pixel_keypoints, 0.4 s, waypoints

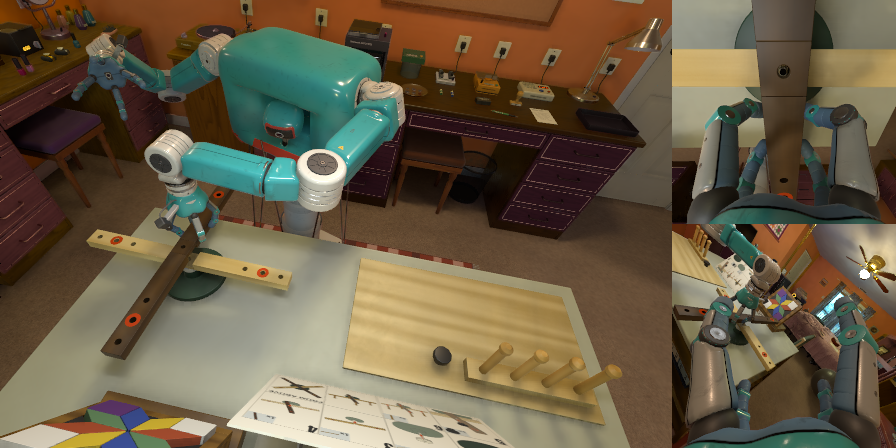R -548 -325 796, 43 72 -54, -90 32 -29, 126, tips 0 -73 123, 72 0 123, 0 72 123, -72 0 123. L -331 11 782, -7 69 72, -83 36 -43, 50, tips 0 31 122, 32 0 123, 0 -32 122, -32 0 122. Base. Camera 1510, 8 -69 -72

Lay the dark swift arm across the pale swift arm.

R272265500 L350449508351513511373501503t500470485i457500473m500542473r542500474 B500500500
